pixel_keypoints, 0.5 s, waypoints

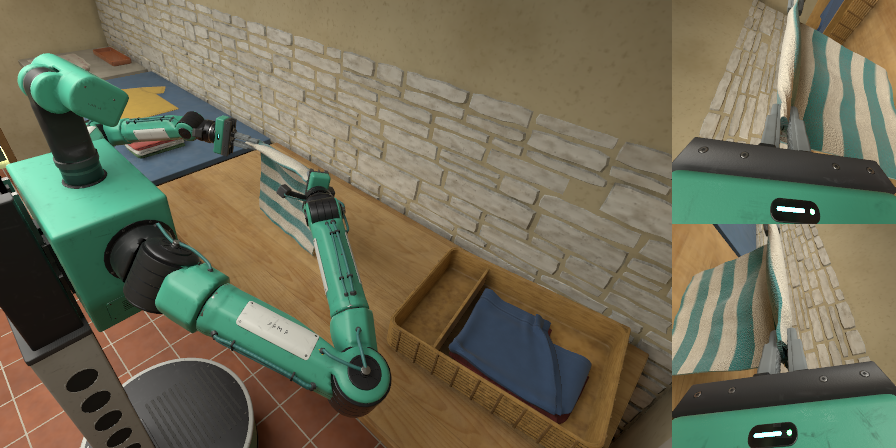R -69 -125 1078, -20 -49 85, 22 -86 -45, 9. L -251 -245 1218, 96 28 -7, -22 86 46, 9. Base. Camera 915, 4 -78 -62

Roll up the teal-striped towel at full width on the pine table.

R479464500473428488473419487 L380368500416377489416368489 B500500500
